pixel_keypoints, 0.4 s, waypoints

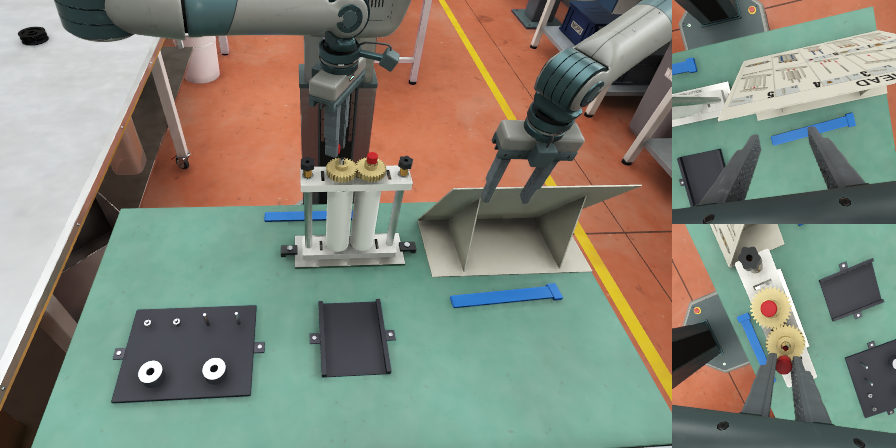R -1 -153 838, -4 67 74, -44 66 -61, 21. L 330 -57 829, -4 59 81, 100 3 3, 66. Base. Camera 1602, 4 -67 -74

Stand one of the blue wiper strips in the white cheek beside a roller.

R501300500501378493496387508 L730423523713473537682494505 B500500500
